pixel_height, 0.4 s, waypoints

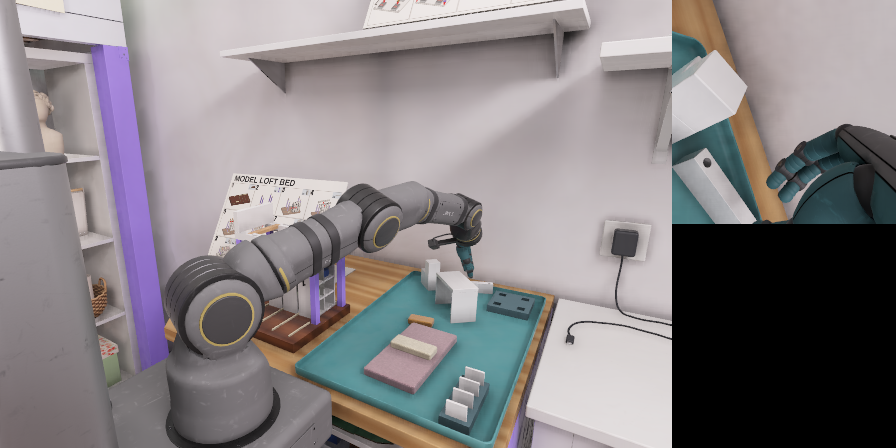R 325 377 950, 27 96 2, 20 -8 98, 25, tips 13 20 104, 20 58 106, 6 57 105. Base. Camera 438, 0 26 97, 100 2 0

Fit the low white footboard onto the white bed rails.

R467283023t500500500i500500500m500501500
